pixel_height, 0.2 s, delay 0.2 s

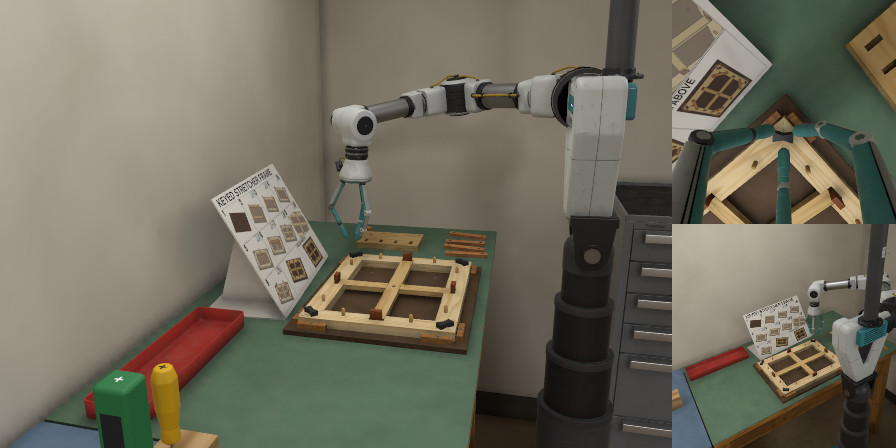R 36 468 1553, -5 100 0, 100 5 4, 26, tips 0 -19 200, 16 9 199, -17 9 199. Base. Camera 556, -1 27 96, 100 2 0

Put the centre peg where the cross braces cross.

R360222088501481498501t500500500i500500500m500500500 B500500500
